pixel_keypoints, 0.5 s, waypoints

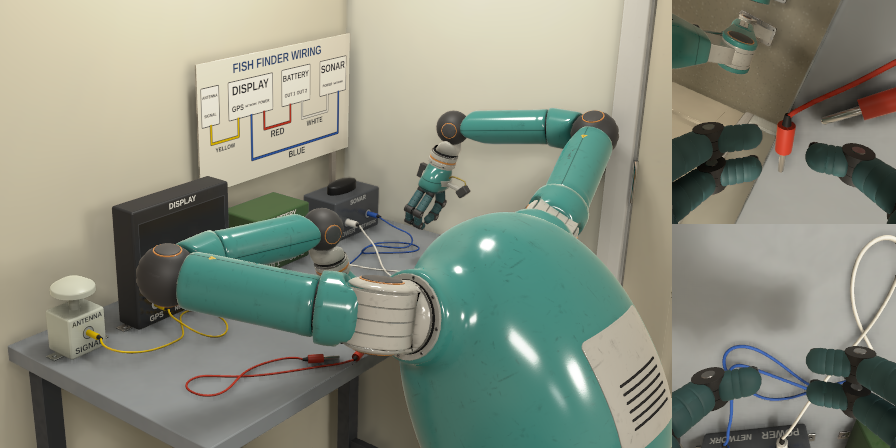R 189 3 2233, -26 88 39, -58 18 -79, 27, tips 0 -23 129, 12 22 130, -12 22 130. L 31 211 1800, 23 86 45, -92 4 39, 27, tips 0 22 130, 12 -21 131, -12 -22 131. Base. Camera 869, 1 -94 -35

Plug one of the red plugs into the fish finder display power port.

R600427500590496501577503499t500499500i500500500m500500500 L506614514511695513531697513t500499500i500501499m500501500 B500500500
